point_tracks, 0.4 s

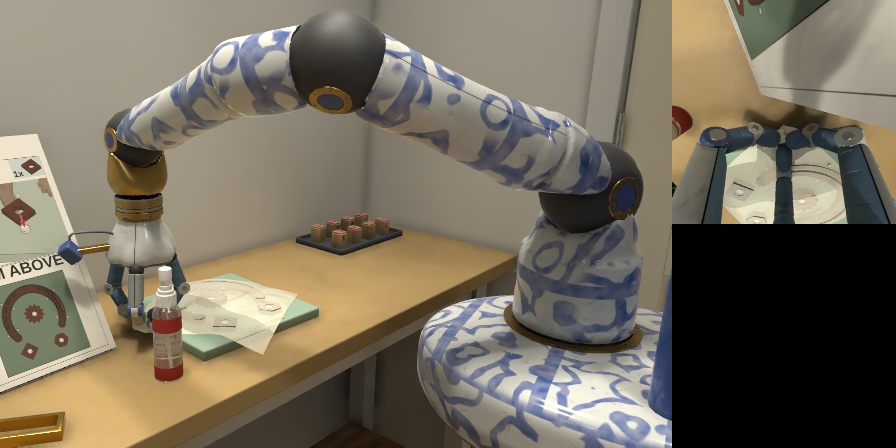R -259 134 870, -3 97 26, -10 -26 96, 8, tips 0 -13 132, 9 5 131, -10 6 131. Base. Camera 383, 3 -97 -26
0: (139.9, 237.0, 0.839)
1: (142.5, 326.0, 0.857)
2: (146.2, 317.7, 0.884)
3: (0.000, -0.013, 0.132)
4: (0.009, 0.005, 0.131)
5: (-0.010, 0.006, 0.131)
base: (0.000, 0.000, 0.000)

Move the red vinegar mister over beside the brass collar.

0: (139.8, 236.8, 0.839)
1: (141.1, 328.7, 0.848)
2: (147.3, 314.7, 0.893)
3: (0.000, -0.021, 0.132)
4: (0.018, 0.010, 0.133)
5: (-0.019, 0.011, 0.132)
